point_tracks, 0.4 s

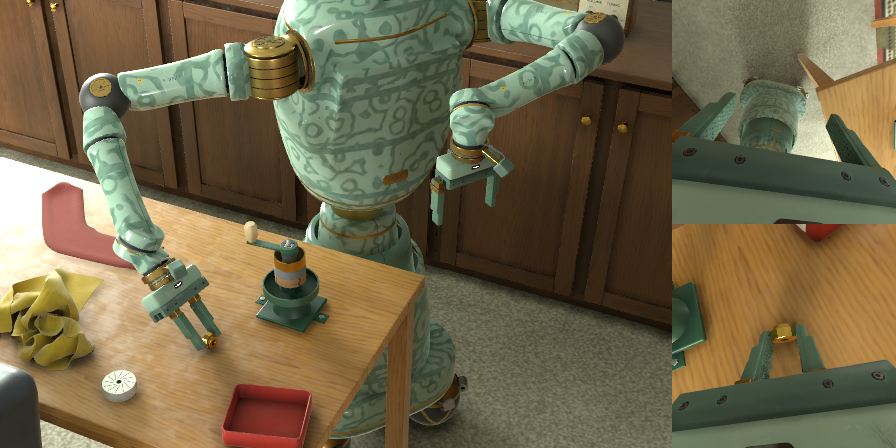R -231 202 1852, 56 82 10, -59 48 -65, 29. L 242 -30 1960, 1 80 59, -87 29 -39, 110. Camera 1268, -1 -81 -59
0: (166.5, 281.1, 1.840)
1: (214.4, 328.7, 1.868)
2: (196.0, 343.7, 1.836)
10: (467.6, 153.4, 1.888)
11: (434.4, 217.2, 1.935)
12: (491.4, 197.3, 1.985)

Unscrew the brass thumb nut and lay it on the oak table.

0: (172.1, 276.3, 1.821)
1: (211.9, 328.1, 1.860)
2: (198.1, 339.4, 1.836)
10: (467.7, 153.4, 1.888)
11: (434.5, 217.2, 1.934)
12: (491.5, 197.3, 1.985)
